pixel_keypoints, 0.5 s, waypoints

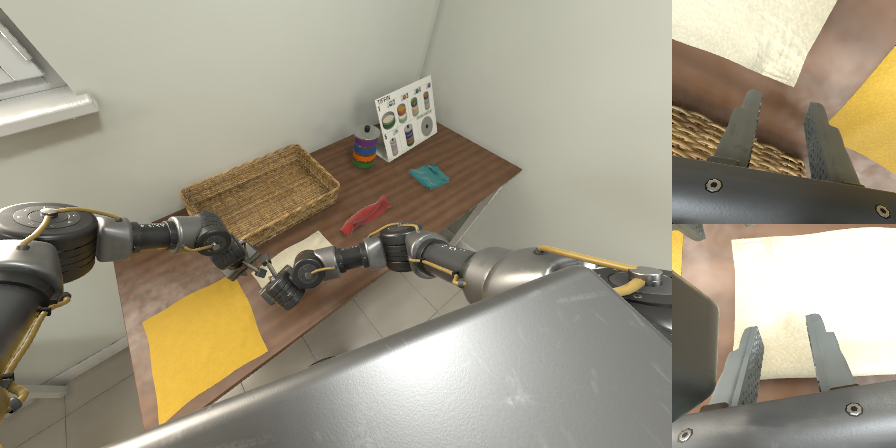R -197 184 757, -36 11 93, 67 -66 34, 34. L -295 150 788, -7 38 92, -66 68 -33, 34. Base. Camera 786, 0 -59 -81

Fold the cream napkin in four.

R431616474422609481436593479 L403554505406573505420560502 B500500500
